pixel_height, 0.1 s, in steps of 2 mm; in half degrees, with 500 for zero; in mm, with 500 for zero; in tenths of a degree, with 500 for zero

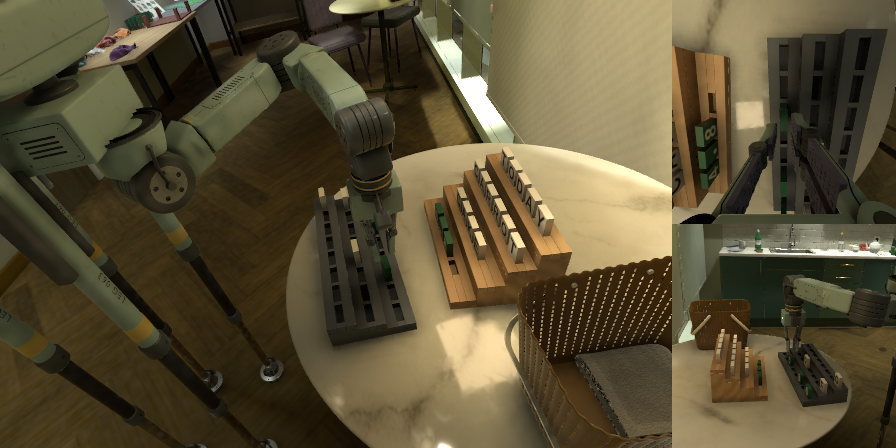R -8 492 482, 0 100 1, -99 0 -10, 17. Base. Camera 1346, -13 65 75, 98 19 0

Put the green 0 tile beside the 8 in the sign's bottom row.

R382247424500500500500 B500500500
